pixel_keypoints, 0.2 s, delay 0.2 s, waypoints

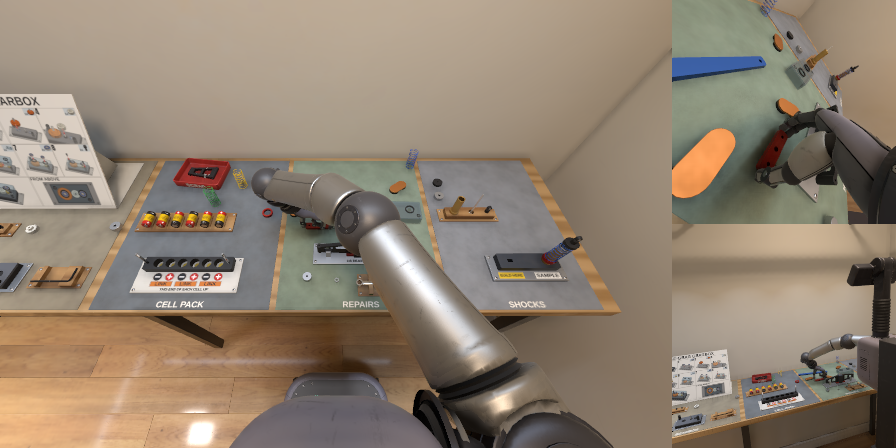R -51 1 724, 0 56 83, 100 0 0, 59, tips 13 2 104, 20 74 105, 5 74 105, -8 34 50. Base. Head 0 56. Camera 618, 0 -56 -83

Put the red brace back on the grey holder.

R483435399472484414498484414t501517500i499490500m500493499r500501497 B500500500 E500499
